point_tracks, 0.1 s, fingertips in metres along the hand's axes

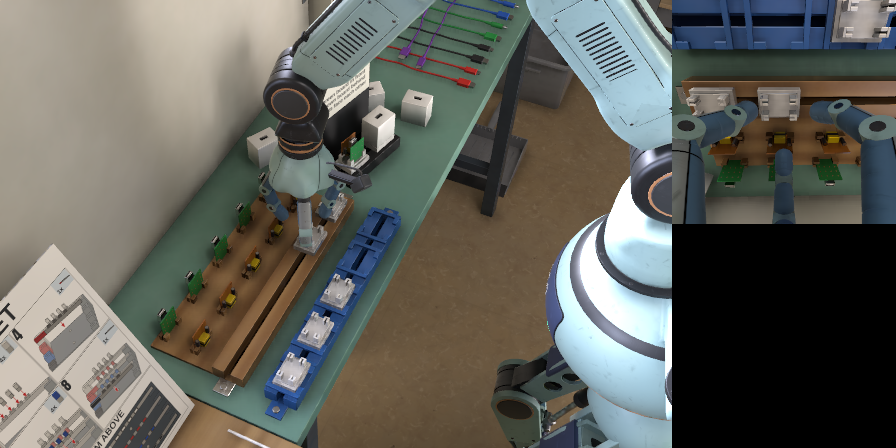R -46 -6 1259, 0 66 75, -82 43 -37, 53, tips 0 -35 147, 29 17 147, -30 17 146. Base. Camera 1031, 0 -65 -76
0: (300.4, 160.0, 1.169)
1: (323.9, 208.5, 1.273)
2: (282.1, 229.8, 1.246)
3 thumb: (0.000, -0.035, 0.147)
4 index: (0.029, 0.017, 0.147)
5 middle: (-0.030, 0.017, 0.146)
base: (0.000, 0.000, 0.000)

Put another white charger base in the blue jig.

0: (298.2, 160.2, 1.177)
1: (321.8, 207.6, 1.282)
2: (280.1, 228.9, 1.255)
4 index: (0.030, 0.017, 0.147)
5 middle: (-0.030, 0.018, 0.147)
